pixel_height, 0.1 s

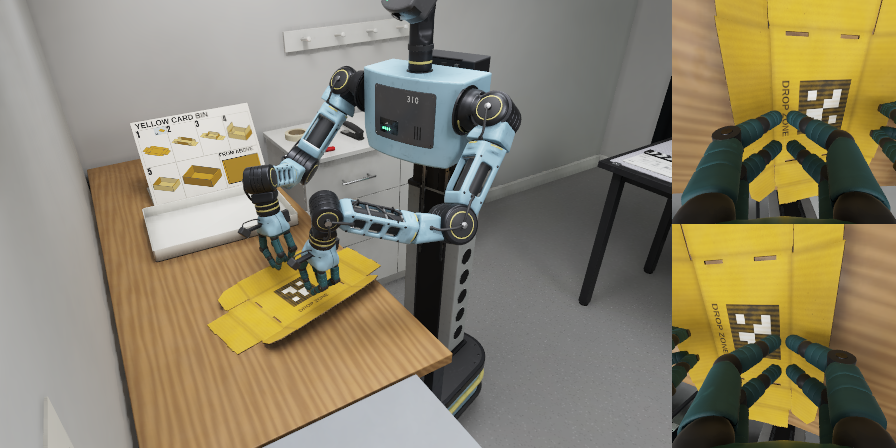R -170 687 1007, 14 98 -16, -66 21 72, 4, tips 19 -10 131, 19 10 131, -19 10 131, -19 -10 131. L -73 688 903, -14 98 15, -66 -21 72, 4, tips 19 10 131, 19 -10 131, -19 -10 131, -19 11 132. Base. Camera 753, -2 50 86, 100 4 0

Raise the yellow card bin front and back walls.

R279259066499500498501t500501500i500500500m500500500r500501500 L318284066503500502501t500500500i500500500m500500500r500500500
